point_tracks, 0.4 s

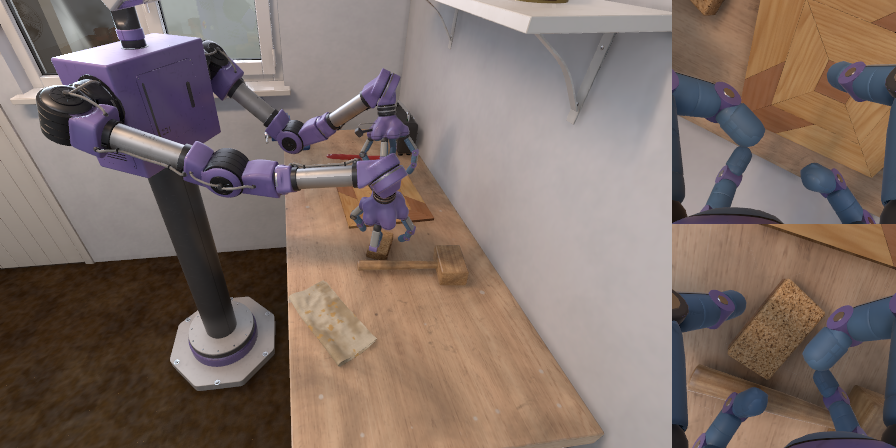R 140 25 1064, 8 55 83, 94 25 -25, 99, tips 0 -59 179, 34 0 132, 0 60 179, -34 0 132. L 184 -186 1192, 11 91 39, -94 -3 33, 110, tips 0 65 179, 34 0 132, 0 -65 179, -35 0 133. Camera 754, 1 -78 -63
0: (382.5, 208.2, 0.964)
1: (362.3, 226.3, 1.079)
2: (400.2, 236.2, 1.049)
3: (0.000, -0.059, 0.179)
4: (0.034, 0.000, 0.132)
5: (0.000, 0.060, 0.179)
6: (-0.034, 0.000, 0.132)
10: (386.9, 133.0, 1.145)
11: (370.3, 169.1, 1.213)
12: (408.1, 168.1, 1.170)
13: (0.000, 0.065, 0.179)
14: (0.034, 0.000, 0.132)
15: (0.000, -0.065, 0.179)
16: (-0.035, 0.000, 0.133)

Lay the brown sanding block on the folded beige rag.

0: (382.3, 207.8, 0.976)
1: (361.3, 228.6, 1.085)
2: (399.4, 237.4, 1.057)
10: (386.9, 133.0, 1.145)
11: (370.3, 169.1, 1.213)
12: (408.0, 168.1, 1.171)
13: (0.000, 0.065, 0.178)
15: (0.000, -0.064, 0.179)
16: (-0.035, 0.000, 0.132)
